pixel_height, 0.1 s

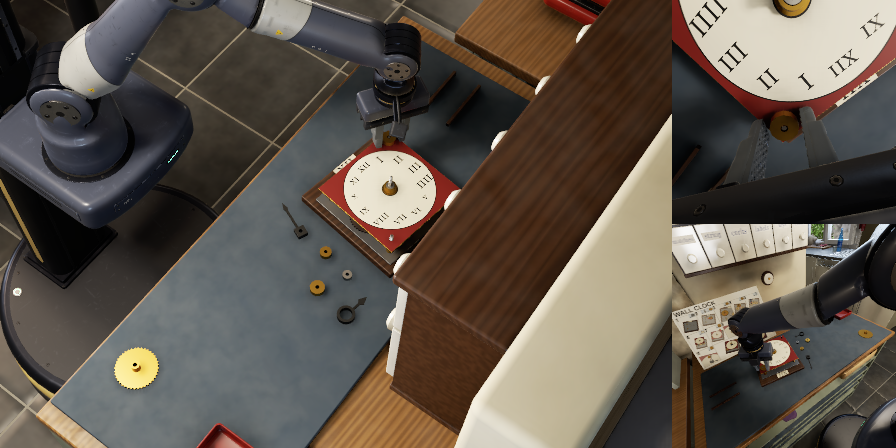R 110 1396 972, 0 100 0, -94 0 -34, 31. Base. Camera 1478, 1 87 50, 100 -1 0

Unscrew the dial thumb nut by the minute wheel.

R388135082501555499500 B500500500
